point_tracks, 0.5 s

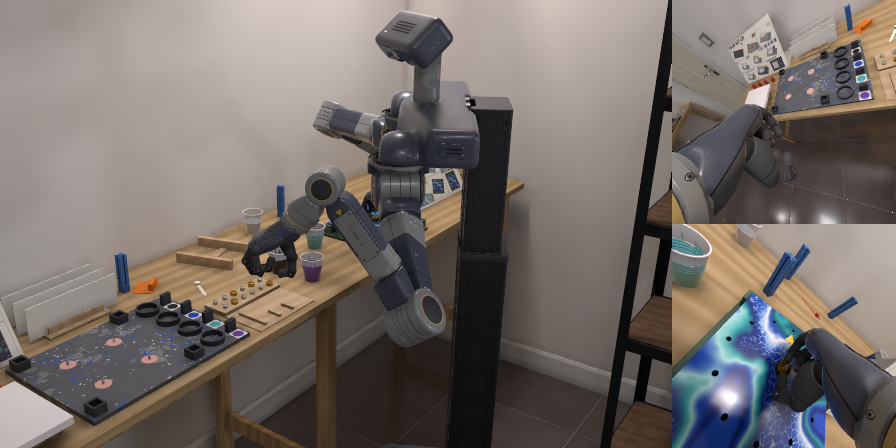R 129 -12 2485, -1 93 36, -78 -23 58, 9, tips 17 29 106, 18 64 107, 6 43 64, -10 41 57, -22 41 52. L -130 110 1533, 0 93 37, 99 4 -11, 15, tips 17 -26 107, 17 -68 108, 6 -44 74, -10 -40 66, -21 -39 60. Base. Camera 934, 0 -93 -36
0: (375.7, 184.2, 2.442)
1: (378.5, 220.4, 2.476)
2: (371.1, 218.4, 2.493)
3: (0.017, 0.029, 0.106)
4: (0.018, 0.064, 0.107)
5: (0.006, 0.043, 0.064)
6: (-0.010, 0.041, 0.057)
7: (-0.022, 0.041, 0.052)
10: (267.9, 222.1, 1.489)
11: (278.5, 278.5, 1.531)
12: (261.2, 277.6, 1.535)
13: (0.017, -0.026, 0.107)
14: (0.017, -0.068, 0.108)
15: (0.006, -0.044, 0.074)
16: (-0.010, -0.040, 0.066)
17: (-0.021, -0.039, 0.060)
base: (0.000, 0.000, 0.000)

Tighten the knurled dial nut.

0: (375.6, 184.4, 2.439)
1: (374.4, 220.7, 2.474)
2: (375.5, 218.6, 2.492)
3: (0.018, 0.036, 0.103)
4: (0.018, 0.057, 0.105)
5: (0.006, 0.045, 0.063)
6: (-0.010, 0.043, 0.055)
7: (-0.022, 0.042, 0.051)
10: (267.7, 222.2, 1.489)
11: (278.3, 278.6, 1.531)
12: (261.0, 277.7, 1.535)
15: (0.006, -0.044, 0.073)
